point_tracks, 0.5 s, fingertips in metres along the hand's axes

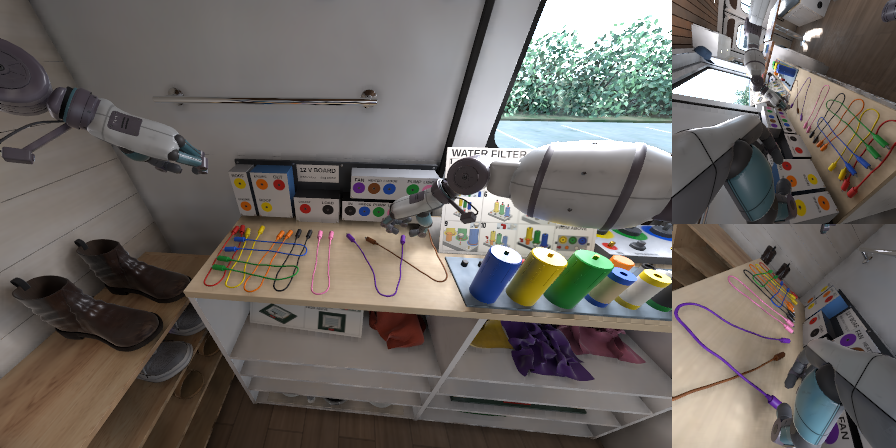R 206 29 684, 9 64 76, -96 -16 25, 14, tips 24 34 134, 26 82 135, 9 54 93. L -337 -124 517, 6 25 97, -100 -4 7, 14, tips 24 -34 133, 26 -83 135, 9 -54 93. Base. Head 0 35. Camera 454, 0 -81 -58
0: (408.8, 205.1, 0.592)
1: (408.2, 233.6, 0.680)
2: (396.8, 231.7, 0.688)
3 thumb: (0.024, 0.034, 0.134)
4 index: (0.026, 0.082, 0.135)
5 middle: (0.009, 0.054, 0.093)
10: (142.8, 137.4, 0.401)
11: (182.0, 169.2, 0.518)
12: (195.9, 169.6, 0.516)
13 thumb: (0.024, -0.034, 0.133)
14 index: (0.026, -0.083, 0.135)
15 middle: (0.009, -0.054, 0.093)
base: (0.000, 0.000, 0.000)
head: (-0.002, 0.619)

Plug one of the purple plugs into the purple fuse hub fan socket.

0: (406.6, 210.0, 0.602)
1: (408.3, 237.1, 0.689)
2: (397.1, 234.1, 0.701)
10: (142.7, 137.4, 0.400)
11: (181.9, 169.2, 0.518)
12: (195.9, 169.6, 0.515)
